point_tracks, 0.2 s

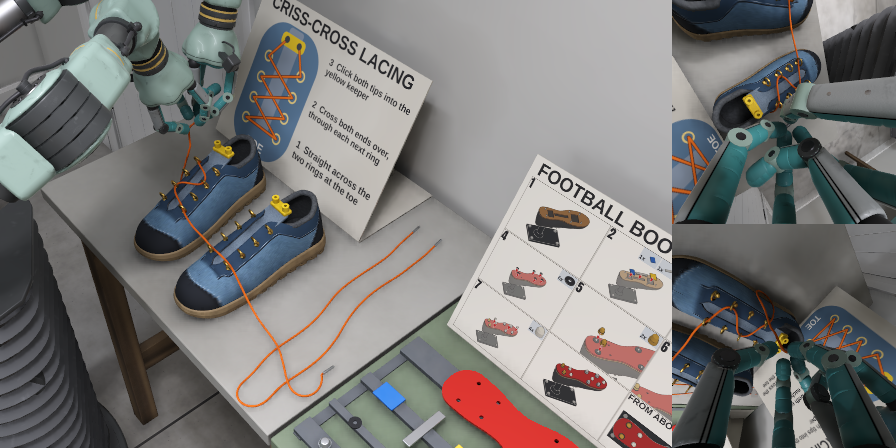R -241 -173 1346, 23 47 85, 57 -78 27, 13, tips 0 -17 146, 12 7 147, -12 6 147. L -225 -186 1362, -23 88 41, -53 24 -81, 10, tips 0 -28 100, 5 -2 144, -5 -3 144. Base. Camera 1000, 0 -72 -70
0: (158.3, 72.4, 1.243)
1: (182.6, 125.5, 1.341)
2: (195.0, 110.4, 1.350)
3: (0.000, -0.017, 0.146)
4: (0.012, 0.007, 0.147)
5: (-0.012, 0.006, 0.147)
10: (212.3, 41.5, 1.313)
11: (193.9, 112.7, 1.350)
12: (205.9, 110.4, 1.375)
13: (0.000, -0.028, 0.100)
14: (0.005, -0.002, 0.144)
15: (-0.005, -0.003, 0.144)
base: (0.000, 0.000, 0.000)

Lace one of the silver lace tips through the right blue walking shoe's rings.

0: (159.7, 75.5, 1.248)
1: (183.7, 127.9, 1.346)
2: (195.8, 113.0, 1.355)
4: (0.012, 0.006, 0.147)
5: (-0.012, 0.006, 0.146)
10: (212.1, 41.4, 1.313)
11: (191.4, 113.1, 1.346)
12: (207.9, 109.9, 1.379)
14: (-0.015, -0.002, 0.132)
15: (0.012, 0.003, 0.133)
